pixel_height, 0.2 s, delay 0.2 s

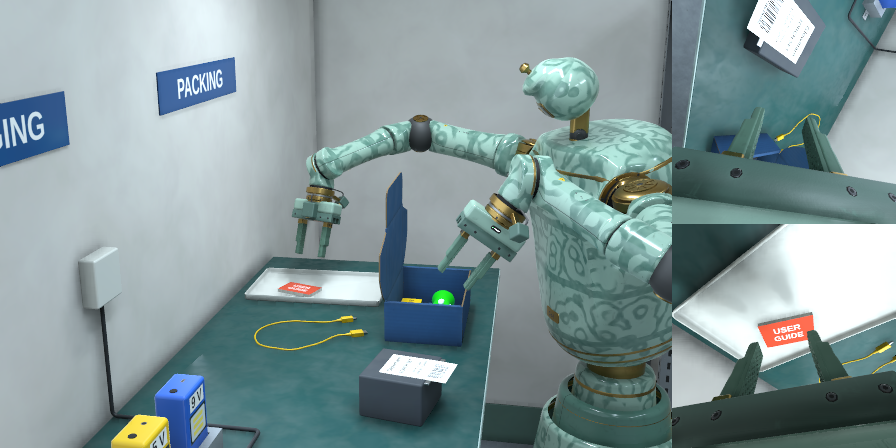R -72 580 1901, -18 94 -30, 86 1 -51, 53. L 203 463 1362, -58 82 4, -81 -58 6, 45. Base. Camera 670, 0 26 97, 100 2 0

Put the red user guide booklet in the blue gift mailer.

R305262066500501500553 L456273208500500500500 B500500500
